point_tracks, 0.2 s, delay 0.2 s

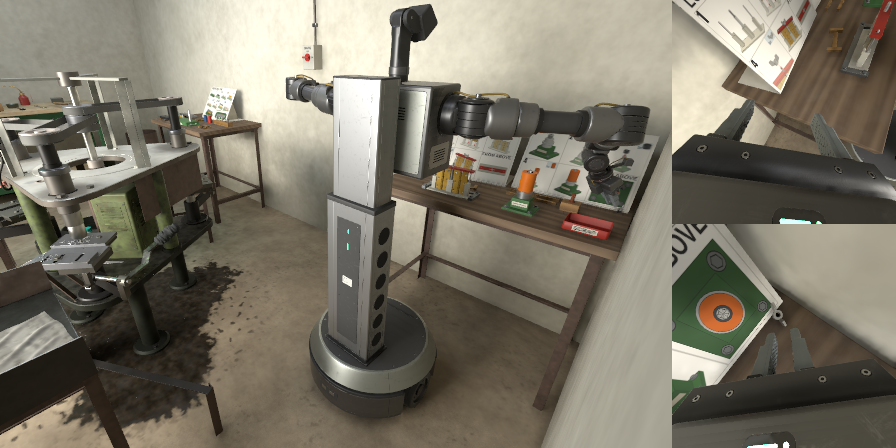R 1021 -83 1258, 61 68 39, 10 43 -90, 20. L 270 -460 1672, 77 61 21, -39 70 -60, 79. Base. Camera 1330, 0 -90 -44
0: (601.7, 176.5, 1.211)
1: (607.1, 198.5, 1.276)
2: (616.1, 202.5, 1.240)
10: (371.7, 112.7, 1.648)
11: (387.0, 134.7, 1.642)
12: (392.9, 123.9, 1.702)
base: (0.000, 0.000, 0.000)

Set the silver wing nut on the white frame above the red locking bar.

0: (605.1, 182.9, 1.219)
1: (609.6, 204.2, 1.287)
2: (619.0, 208.3, 1.251)
10: (371.7, 112.7, 1.648)
11: (386.9, 134.7, 1.642)
12: (392.8, 123.9, 1.702)
